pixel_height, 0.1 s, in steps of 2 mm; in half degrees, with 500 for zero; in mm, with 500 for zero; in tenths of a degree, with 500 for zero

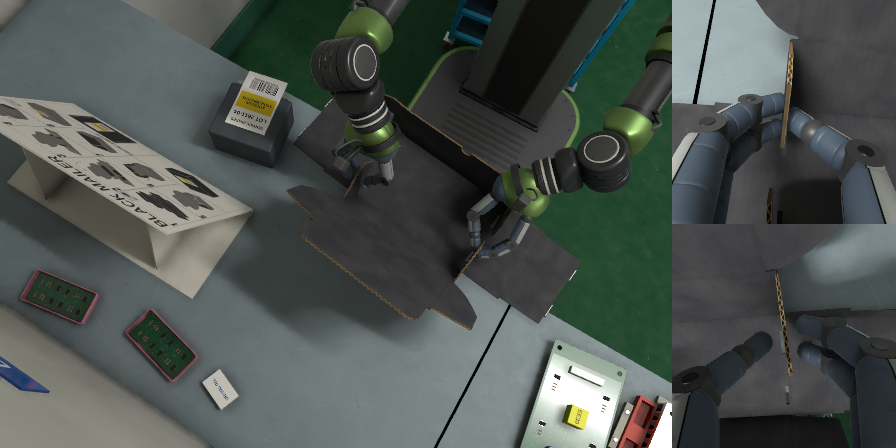R 54 933 407, -10 99 -13, -79 0 61, 18, tips 0 -18 146, 12 18 146, -12 18 146. L 258 953 281, -49 60 -63, -79 1 62, 0, tips 0 8 144, 12 -6 146, -12 -6 146. Base. Camera 1812, 1 95 32, 100 -1 0

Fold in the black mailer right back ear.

R360174438500500500492t500505500i500496500m500496500 L479247426501500499500t500474484i500522489m500526485 B500500500
